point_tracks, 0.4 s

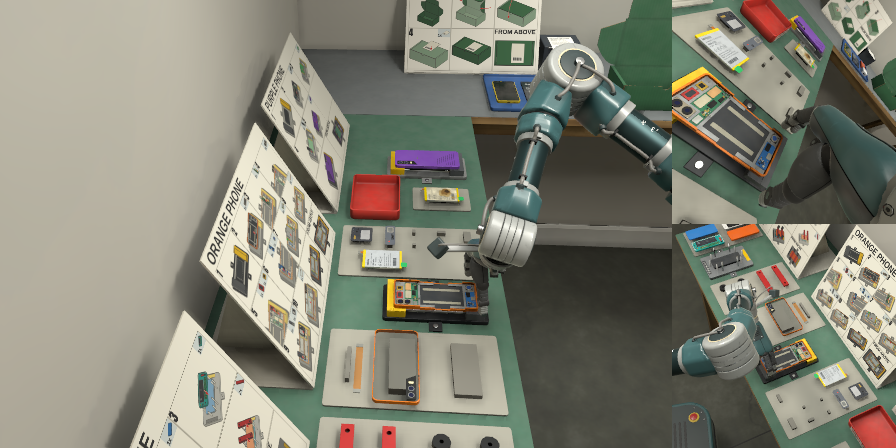R 256 117 1163, 8 80 59, 0 -59 80, 91, tips 15 -5 124, 24 99 126, 6 103 125, -10 40 66, -21 39 60. Base. Camera 833, -2 -81 -59
0: (480.8, 235.1, 1.092)
1: (482.6, 309.3, 1.119)
2: (471.9, 267.8, 1.208)
3: (0.015, -0.005, 0.124)
4: (0.024, 0.099, 0.126)
5: (0.006, 0.103, 0.125)
6: (-0.010, 0.040, 0.066)
7: (-0.021, 0.039, 0.060)
base: (0.000, 0.000, 0.000)

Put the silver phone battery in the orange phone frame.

0: (480.6, 234.7, 1.093)
1: (484.1, 300.3, 1.136)
2: (465.0, 275.1, 1.192)
3: (0.015, 0.018, 0.124)
4: (0.024, 0.080, 0.126)
5: (0.006, 0.083, 0.125)
